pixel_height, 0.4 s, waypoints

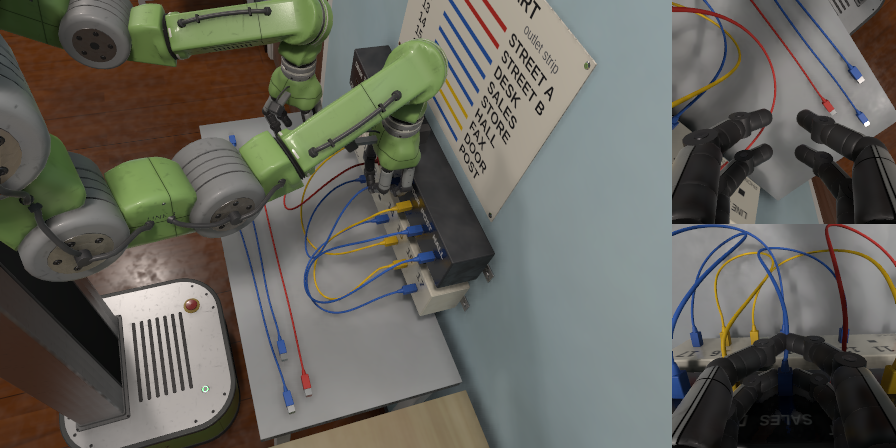R 150 692 533, -1 100 0, -28 0 96, 0, tips 19 -2 146, 18 7 146, -18 12 146, -18 -11 146. L -16 738 688, -4 100 -1, -90 -3 44, 21, tips 19 18 146, 18 -18 146, -18 -18 147, -18 19 147. Base. Camera 925, 8 84 54, 100 -10 0

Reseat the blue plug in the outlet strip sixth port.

R381182234500500500501t499488500i500507499m500502500r500496500 L285137150501478500501i500500500m500499500r500500500 B500500500
